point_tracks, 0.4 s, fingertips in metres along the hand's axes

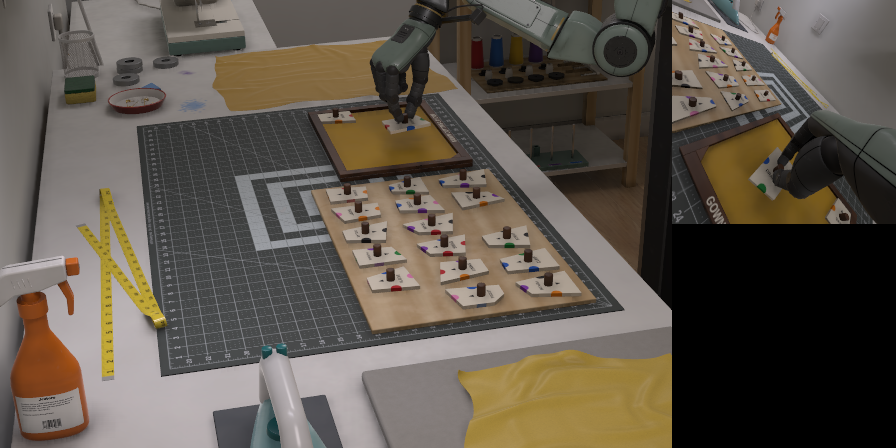R 126 -208 2072, 4 90 43, -81 28 -51, 0, tips 19 43 148, 21 70 150, 8 54 76, -13 51 68. Base. Camera 795, -5 -90 -44
0: (401.8, 47.7, 2.021)
1: (407.2, 109.4, 2.077)
2: (398.8, 111.9, 2.067)
3 thumb: (0.019, 0.043, 0.148)
4 index: (0.021, 0.070, 0.150)
5 middle: (0.008, 0.054, 0.076)
6 ring: (-0.013, 0.051, 0.068)
base: (0.000, 0.000, 0.000)

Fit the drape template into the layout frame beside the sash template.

0: (377.6, 31.6, 2.118)
1: (383.7, 90.8, 2.175)
2: (375.5, 93.1, 2.165)
3 thumb: (0.021, 0.051, 0.145)
4 index: (0.022, 0.062, 0.147)
5 middle: (0.008, 0.054, 0.075)
6 ring: (-0.013, 0.052, 0.068)
